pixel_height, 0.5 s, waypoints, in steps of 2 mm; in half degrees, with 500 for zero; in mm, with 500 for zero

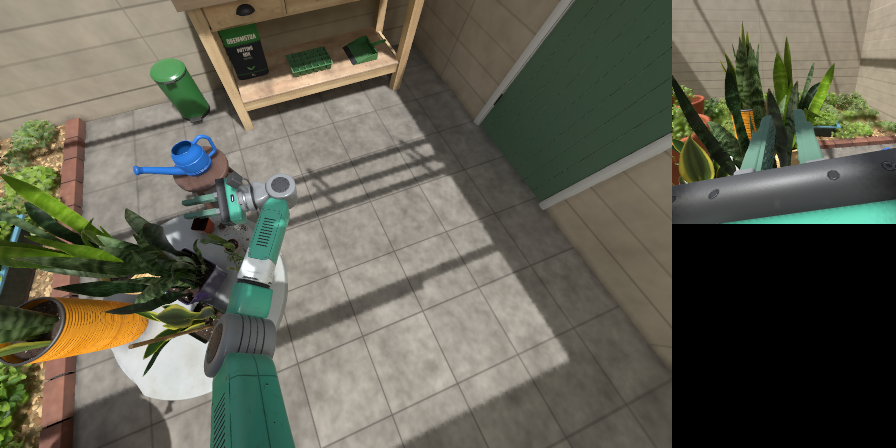R -352 491 229, -97 -7 -25, -23 -21 95, 22. Camera 1475, 0 93 36, 100 0 0

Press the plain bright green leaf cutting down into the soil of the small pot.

R179201511500500500500
